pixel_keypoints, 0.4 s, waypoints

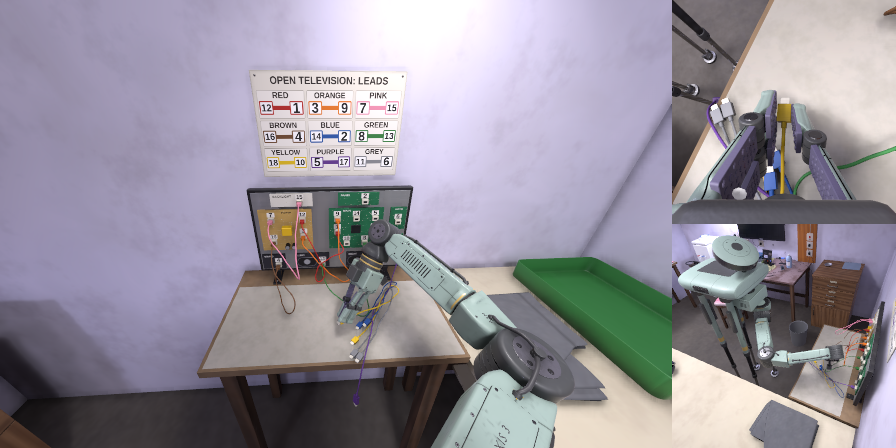R 25 249 619, -44 90 4, -47 -27 84, 13. Base. Head -3 27. Camera 561, 0 -89 -45

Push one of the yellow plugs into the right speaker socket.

R543568457517621496516614482 B500500500
